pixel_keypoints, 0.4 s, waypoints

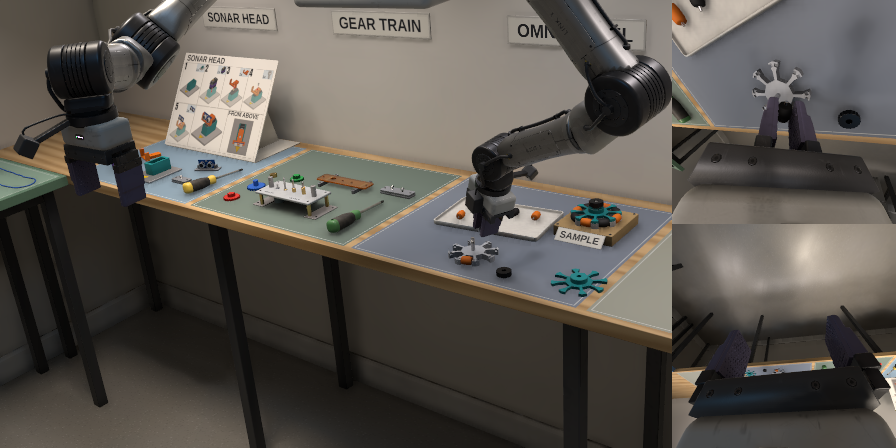R -325 -50 1215, 11 91 39, -78 -16 60, 94. L 301 3 1701, -1 74 67, 39 62 -68, 17. Base. Camera 1600, -11 -91 -39

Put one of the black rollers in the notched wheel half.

R255327500299456500250439500 L655449488649525491642509489 B500500500
